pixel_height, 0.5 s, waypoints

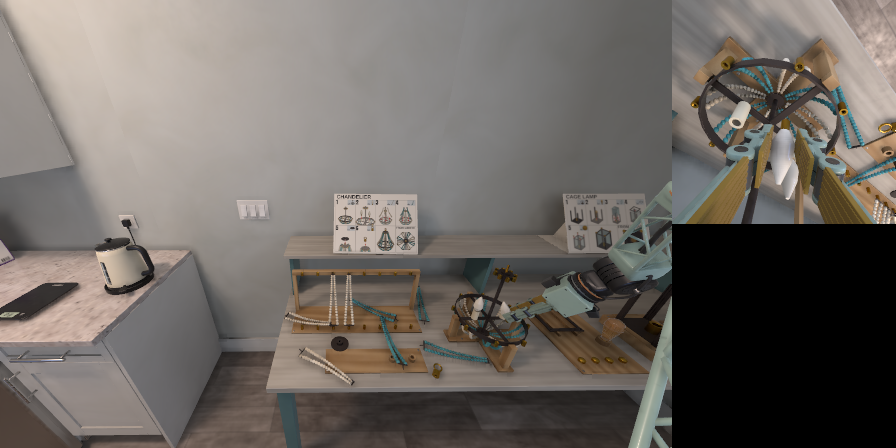R 676 671 629, -30 86 41, -78 3 -62, 31. Base. Camera 881, 0 42 91, 100 0 0

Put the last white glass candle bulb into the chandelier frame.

R517301221537513528495 B500500500
